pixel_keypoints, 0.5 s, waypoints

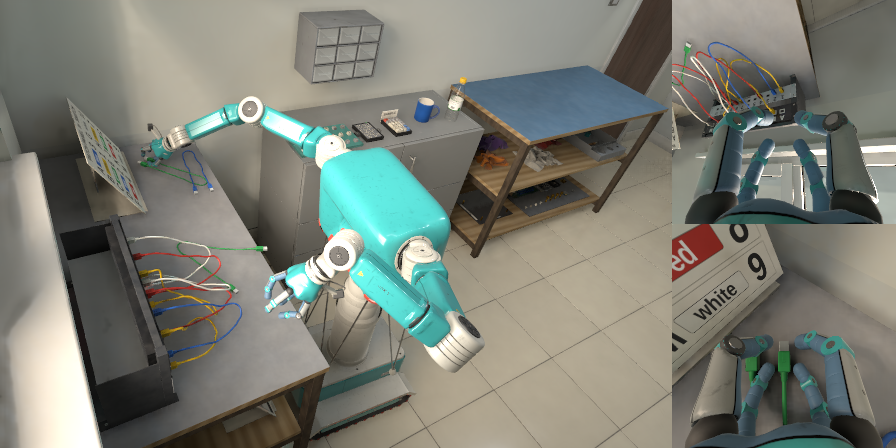R -721 -263 1877, -77 25 58, 62 13 77, 36, tips 0 -25 123, 25 0 123, 0 25 123, -25 0 123. L -129 175 1053, -68 58 44, 59 80 -14, 36, tips 0 25 123, 25 0 123, 0 -25 124, -25 0 123. Base. Camera 1164, 14 -74 -66

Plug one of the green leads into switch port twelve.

R332383501310397504320401499t500507500i494500500m500494500r506500500 L476574500446632500434605500i500500500m500500500r500500500 B500500500
